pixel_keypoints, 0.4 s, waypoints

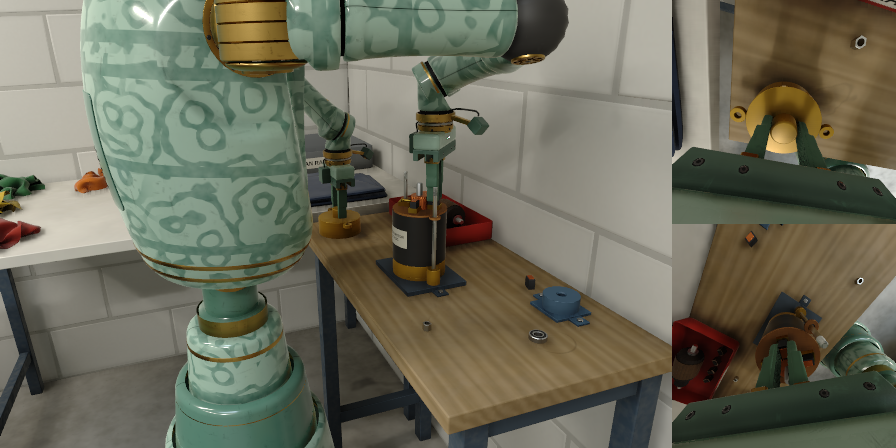R 185 -57 979, 5 94 33, -46 32 -83, 11. L 9 -33 1285, 3 94 33, 30 31 -90, 34. Base. Camera 1243, -4 -94 -34

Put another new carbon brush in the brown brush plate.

R598359501598452496595456505 L501408500505483503500475496 B500500500
